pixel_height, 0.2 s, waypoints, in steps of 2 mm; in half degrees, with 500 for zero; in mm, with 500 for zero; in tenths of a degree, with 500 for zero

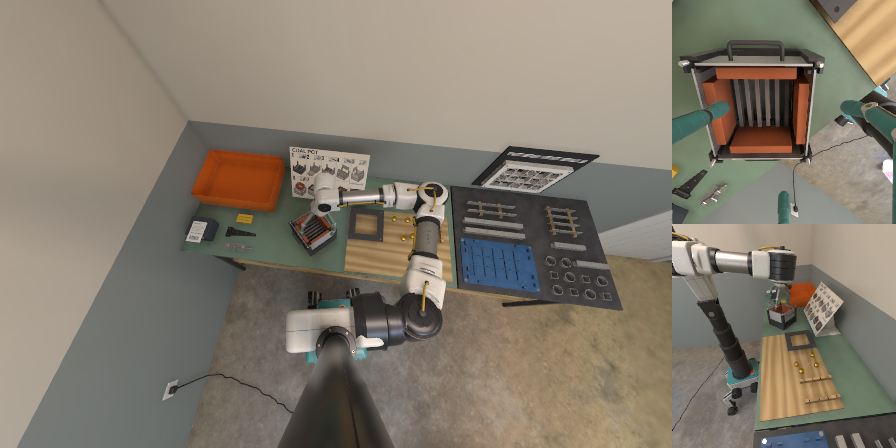R -95 988 399, -18 97 -17, 14 -14 -98, 143, tips 0 -77 200, 69 40 200, -67 39 199. Base. Camera 1975, 0 92 39, 100 0 0

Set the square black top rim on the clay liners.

R340221489504498497499t500500500i498499499m500500500 B500500500
